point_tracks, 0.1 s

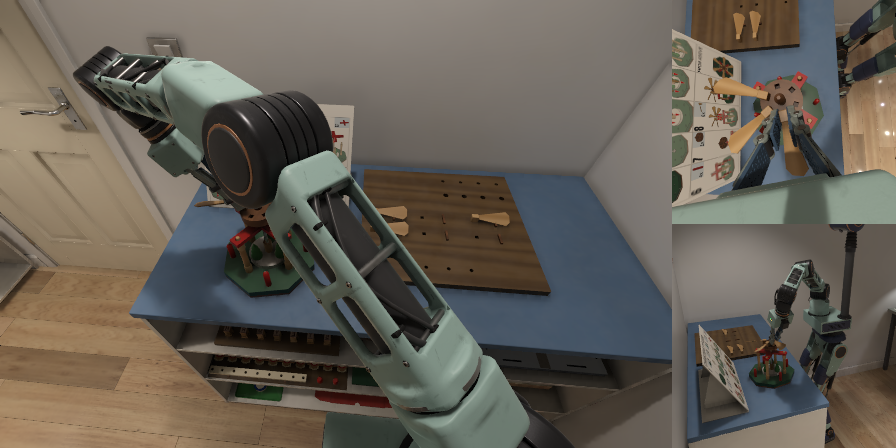R -205 -54 663, 45 57 69, 13 72 -68, 13. Base. Head 5 48. Camera 680, 0 -67 -74
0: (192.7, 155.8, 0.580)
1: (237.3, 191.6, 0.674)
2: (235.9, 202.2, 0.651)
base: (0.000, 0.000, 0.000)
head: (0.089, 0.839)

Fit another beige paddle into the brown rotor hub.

0: (193.4, 160.7, 0.587)
1: (236.7, 197.8, 0.677)
2: (235.9, 204.2, 0.663)
head: (0.089, 0.837)
